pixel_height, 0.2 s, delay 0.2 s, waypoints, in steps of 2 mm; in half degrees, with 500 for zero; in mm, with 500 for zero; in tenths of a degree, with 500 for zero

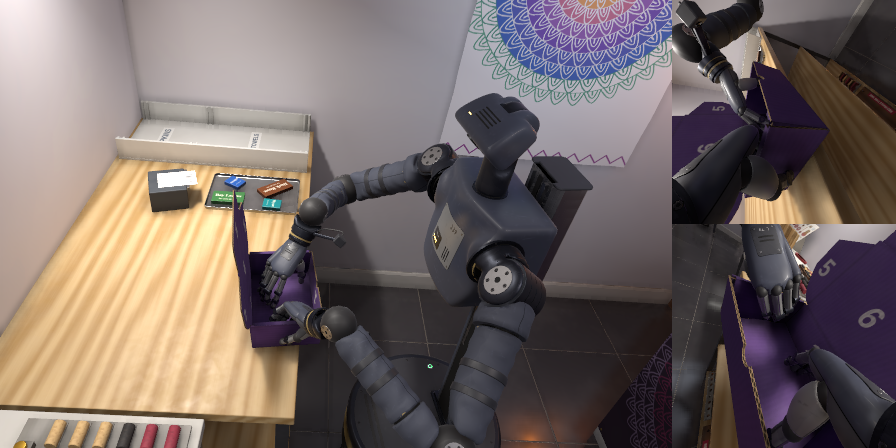R -41 968 914, -3 100 -2, -59 -3 -81, 96, tips 18 -10 123, 22 106 124, 3 105 126, -13 107 122, -28 103 103. L -36 954 753, -56 82 -7, 15 2 -99, 5, tips 15 -38 123, 21 -58 124, 4 -58 125, -12 -59 121, -28 -59 109. Base. Camera 1834, 6 62 78, 100 -9 0

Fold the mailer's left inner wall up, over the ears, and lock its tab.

R286293426503500496499t502502500i499500500m500496502r500500500l500501499 L281338435495500517496t503485495i500505498m501504498r501500500l501501499 B500500500
